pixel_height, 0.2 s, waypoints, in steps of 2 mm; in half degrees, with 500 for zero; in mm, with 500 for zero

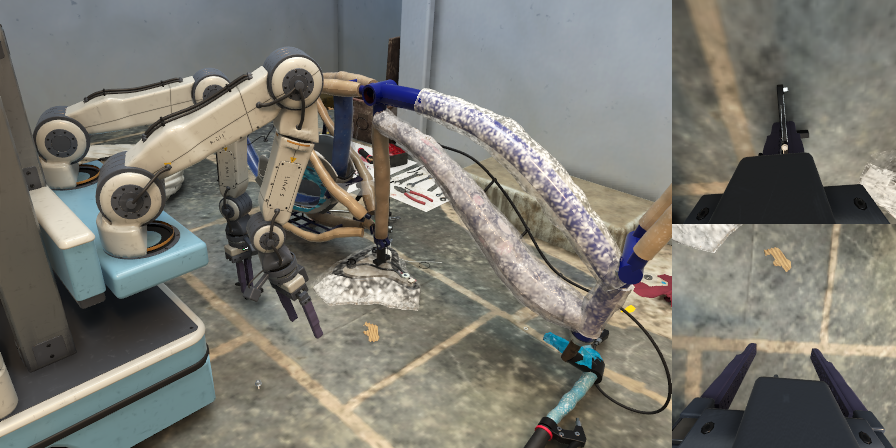R -75 744 945, 26 96 8, 63 -11 -77, 80. L -250 860 1249, 4 100 -4, 77 0 64, 8. Camera 889, 0 47 88, 100 1 0

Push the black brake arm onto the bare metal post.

R304322073499500501500 L248274033507525503492
